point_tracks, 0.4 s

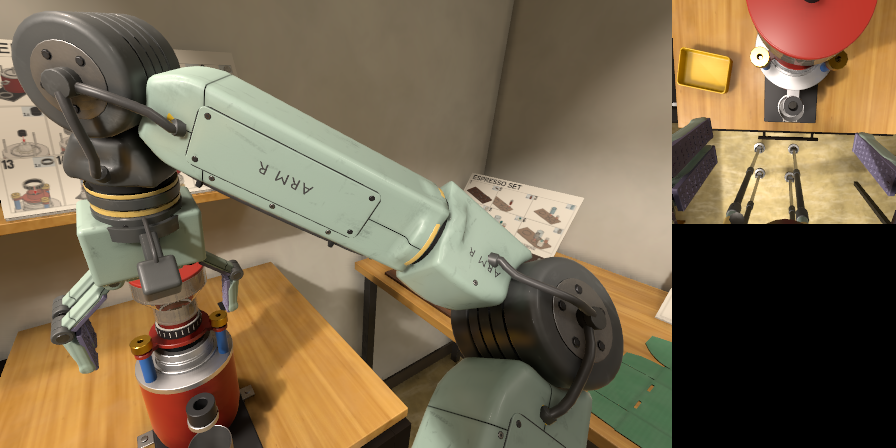R -177 109 341, -12 84 52, 83 -21 52, 120. Base. Head -29 22. Camera 496, 0 -93 -38
0: (144.7, 231.8, 0.278)
1: (84.3, 354.5, 0.305)
2: (232.5, 304.1, 0.378)
base: (0.000, 0.000, 0.000)
head: (-0.511, 0.386)

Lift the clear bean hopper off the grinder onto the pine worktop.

0: (143.0, 232.0, 0.277)
1: (83.0, 355.1, 0.304)
2: (231.8, 304.1, 0.377)
base: (0.006, 0.000, -0.027)
